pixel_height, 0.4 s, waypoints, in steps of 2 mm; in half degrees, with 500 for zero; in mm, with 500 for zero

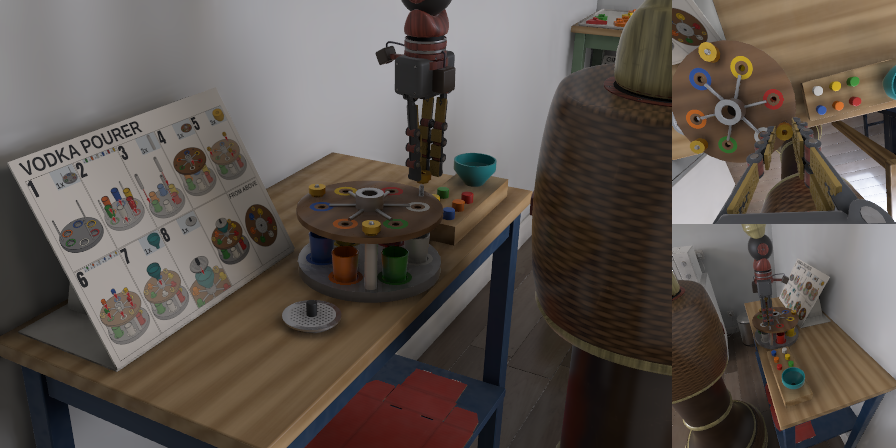R 136 467 1270, 1 100 0, 68 -1 73, 26. Camera 1448, 0 41 91, 100 1 0

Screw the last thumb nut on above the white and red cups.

R420173483500500500496
